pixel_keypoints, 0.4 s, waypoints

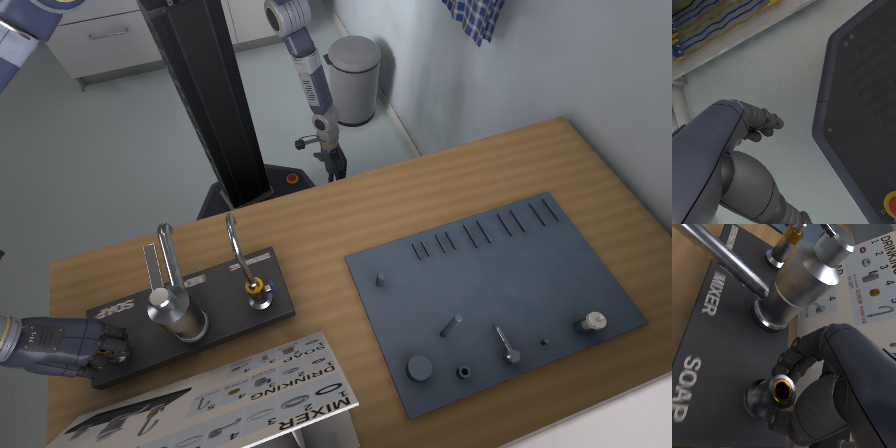R -368 197 611, 0 50 87, 100 -5 3, 26, tips 13 27 124, 24 68 125, 6 67 125, -10 40 61, -21 40 55. L -42 -192 1348, -27 9 96, -50 -87 -6, 96, tips 15 12 123, 21 -106 124, 4 -106 125, -13 -107 122, -28 -104 102. Base. Camera 1505, 0 -50 -86

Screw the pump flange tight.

R224651503265672512276692492t504506499i500498500m500498500r500501496l500500497 L496405500479396500495439500 B500500500
